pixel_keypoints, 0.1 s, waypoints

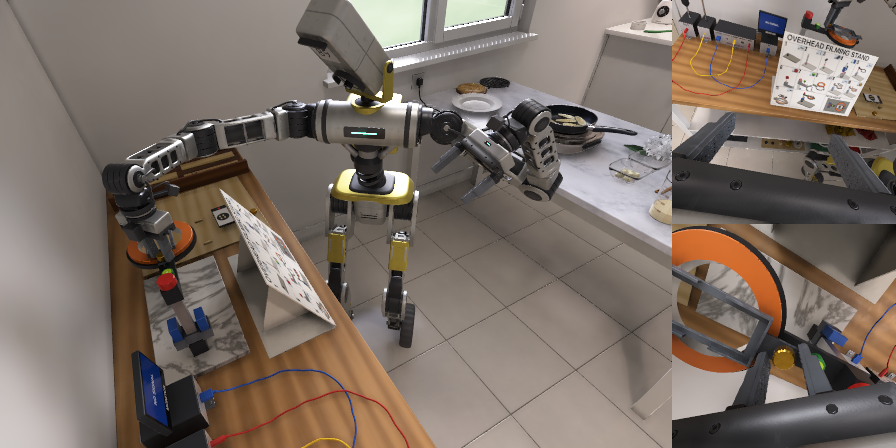R -413 70 869, 6 77 63, 93 19 -31, 35. L 261 -94 828, -74 63 23, -34 -64 69, 110. Base. Camera 849, -5 -77 -64

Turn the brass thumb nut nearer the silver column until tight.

R306483500323541494329544506 B500500500
